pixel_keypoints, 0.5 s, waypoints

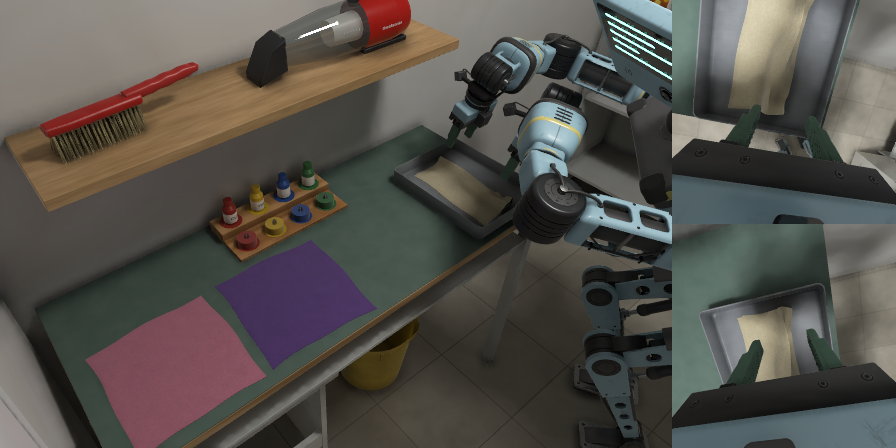R 320 -224 1396, -16 58 80, 78 -42 47, 62. L 430 -131 1293, -17 58 80, 79 -41 46, 63. Base. Camera 881, -1 -74 -67

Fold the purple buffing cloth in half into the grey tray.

R639317500611378500632362500 L701364500 B522532500
